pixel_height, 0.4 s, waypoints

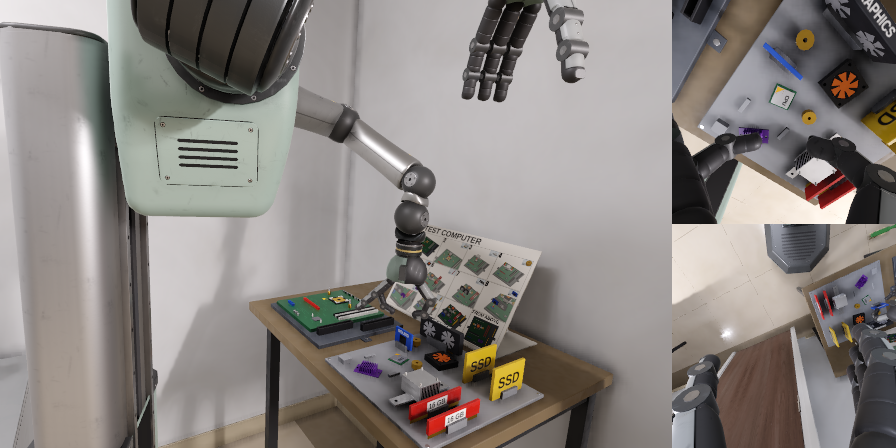R 204 -91 469, 0 100 0, -20 0 98, 126, tips 0 -75 145, 23 74 147, 0 74 147, -23 74 147. L 174 368 880, 0 100 0, 93 0 -37, 39, tips 0 29 129, 23 -102 130, 0 -27 131, -23 -102 130. Base. Camera 482, 1 18 98, 100 -5 0

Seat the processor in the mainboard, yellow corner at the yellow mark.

R521077573500500500500 L398347030501499499502t500501500i500500500m500499500r500500500 B500500500
